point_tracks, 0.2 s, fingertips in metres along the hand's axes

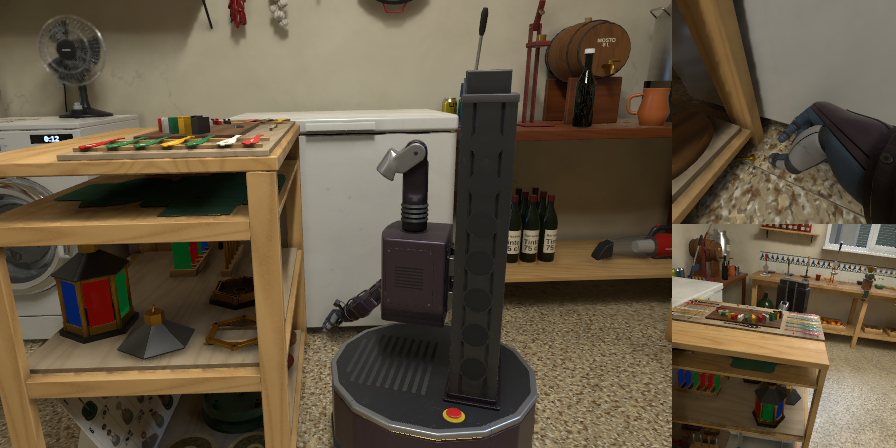R -43 392 1838, -65 75 13, -11 -26 96, 10, tips 13 24 105, 13 55 106, 5 37 62, -8 34 55, -18 33 50. Base. Camera 944, -2 -96 -27
0: (344.3, 303.7, 1.822)
1: (323.9, 328.7, 1.823)
2: (323.2, 325.0, 1.852)
3 thumb: (0.013, 0.024, 0.105)
4 index: (0.013, 0.055, 0.106)
5 middle: (0.005, 0.037, 0.062)
6 ring: (-0.008, 0.034, 0.055)
7 little: (-0.018, 0.033, 0.050)
base: (0.000, 0.000, 0.000)

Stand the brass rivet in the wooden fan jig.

0: (338.8, 309.7, 1.826)
1: (318.4, 334.6, 1.827)
2: (317.8, 330.8, 1.855)
4 index: (0.013, 0.056, 0.106)
5 middle: (0.005, 0.037, 0.063)
7 little: (-0.018, 0.033, 0.049)
